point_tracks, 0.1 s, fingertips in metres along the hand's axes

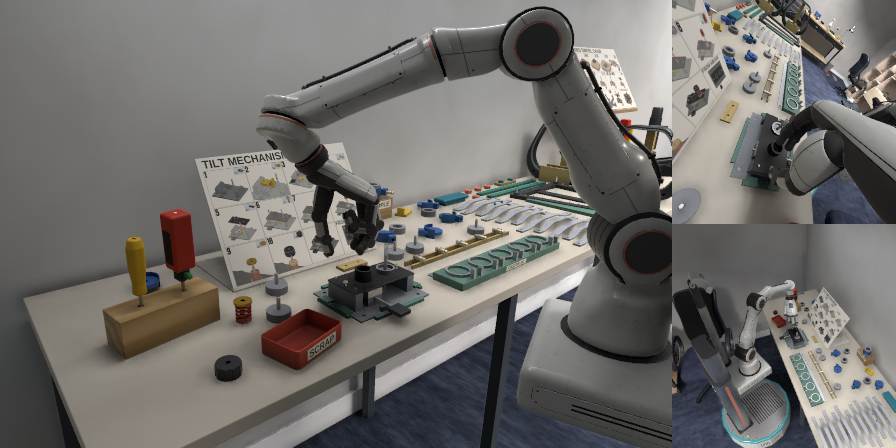R 16 44 987, -2 95 31, 91 -11 40, 44, tips 21 34 177, 34 99 178, 9 99 178, -14 57 94, -30 56 85. Base. Camera 476, 1 -95 -31
0: (344.5, 187.8, 0.949)
1: (328.6, 246.3, 0.974)
2: (356.5, 242.5, 0.999)
3 thumb: (0.021, 0.034, 0.177)
4 index: (0.034, 0.099, 0.178)
5 middle: (0.009, 0.099, 0.178)
6 ring: (-0.014, 0.057, 0.094)
7 little: (-0.030, 0.056, 0.085)
base: (0.000, 0.000, 0.000)

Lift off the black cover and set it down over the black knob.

0: (360.7, 197.1, 0.967)
1: (344.4, 253.6, 0.997)
2: (373.7, 251.5, 1.010)
3 thumb: (0.021, 0.033, 0.176)
4 index: (0.033, 0.099, 0.178)
